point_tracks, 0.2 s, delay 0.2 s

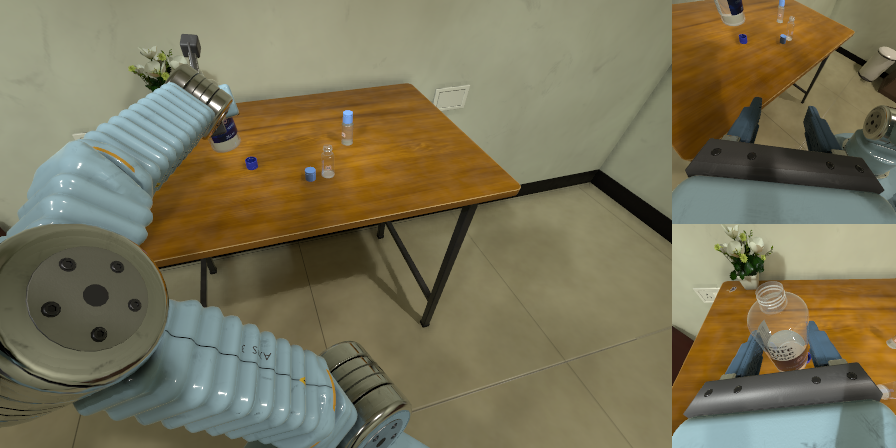R -241 -220 639, -26 -28 93, 92 -35 15, 61. L -292 39 445, 56 -15 82, 78 45 -45, 60. Camera 1161, 0 -71 -71
0: (203.9, 106.4, 0.528)
1: (190.1, 115.8, 0.633)
2: (231.2, 103.3, 0.645)
10: (-6.1, 277.8, 0.347)
11: (133.5, 267.2, 0.427)
12: (104.8, 238.3, 0.463)

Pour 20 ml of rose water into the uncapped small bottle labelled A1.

0: (258.4, 102.2, 0.523)
1: (249.1, 110.9, 0.637)
2: (283.9, 98.5, 0.636)
10: (-6.1, 277.9, 0.347)
11: (133.5, 267.3, 0.427)
12: (104.7, 238.3, 0.463)
